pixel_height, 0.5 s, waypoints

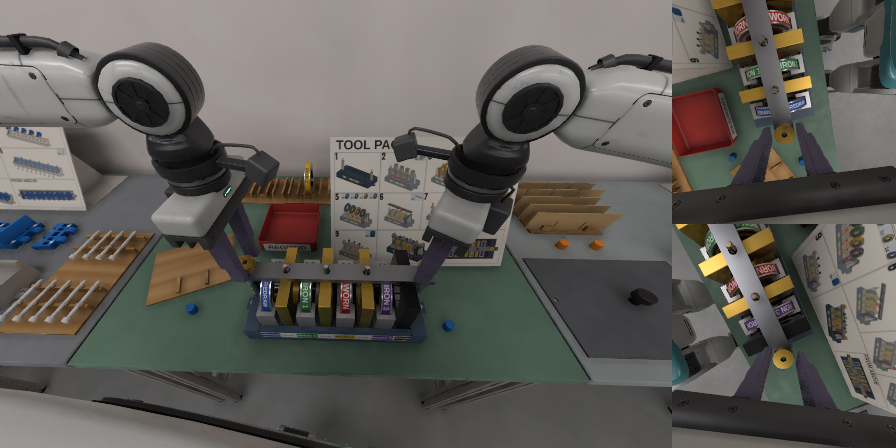R 154 318 209, 0 100 1, 57 0 82, 40. L -154 318 217, 0 100 -1, -10 0 -99, 40. Base. Head 10 46. Camera 477, 0 72 70, 100 0 0

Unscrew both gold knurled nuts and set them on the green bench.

R427266158499626500500 L244262158500626500500 B500500500 E500500
